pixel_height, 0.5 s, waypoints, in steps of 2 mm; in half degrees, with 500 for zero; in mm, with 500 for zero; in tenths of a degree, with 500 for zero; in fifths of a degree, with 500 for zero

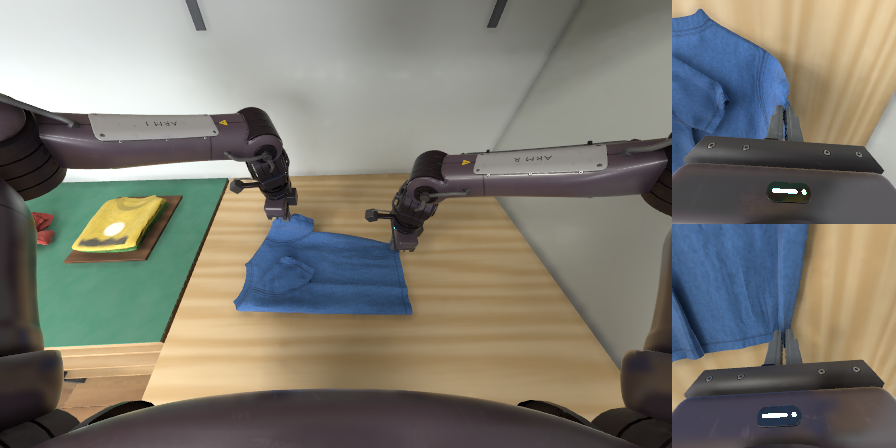R 168 534 370, 0 98 18, 1 -18 98, 4. L -144 481 429, 0 98 17, 1 -17 98, 3. Base. Head 0 50. Camera 1369, 0 77 64, 100 0 0

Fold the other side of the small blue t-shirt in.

R395246424516500499496 L279226459515500500497
